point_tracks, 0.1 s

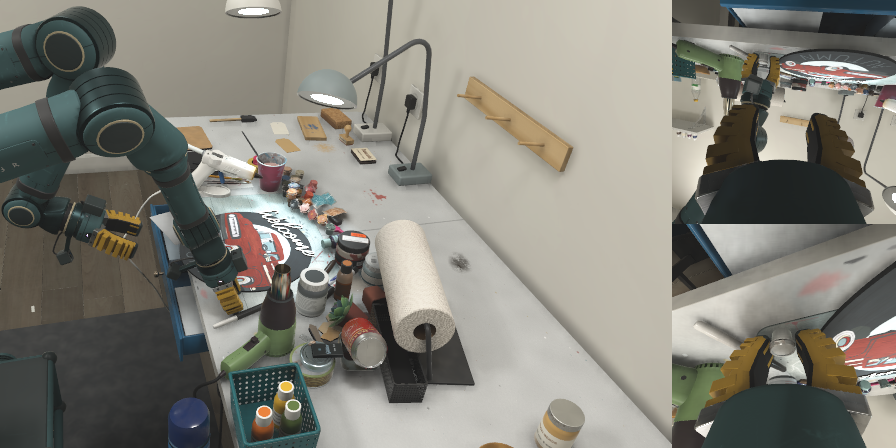R -212 152 1218, 24 75 61, -22 -57 79, 27. L -401 28 1168, 86 33 38, -14 -57 81, 52. Camera 844, 13 -82 -55
0: (210.4, 254.7, 1.145)
1: (233.0, 304.6, 1.200)
2: (231.0, 289.3, 1.237)
10: (68.4, 217.1, 1.122)
11: (133.9, 227.0, 1.197)
12: (128.9, 248.4, 1.139)

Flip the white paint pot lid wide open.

0: (210.5, 255.0, 1.145)
1: (232.9, 304.6, 1.201)
2: (231.0, 289.9, 1.237)
10: (68.5, 217.1, 1.122)
11: (134.0, 227.2, 1.196)
12: (129.1, 248.1, 1.139)
